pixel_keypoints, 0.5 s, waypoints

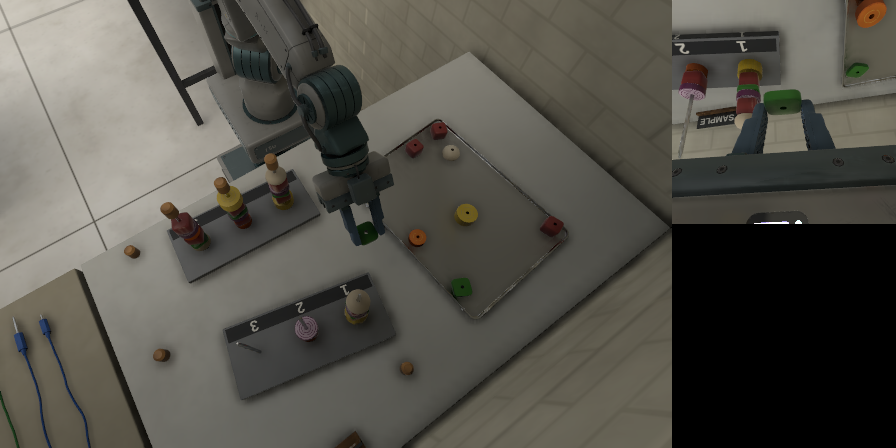R 52 13 601, 27 81 51, 90 -40 16, 33. Base. Camera 712, -1 -40 -92

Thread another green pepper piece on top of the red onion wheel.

R433528283445643306477623306 B500500500
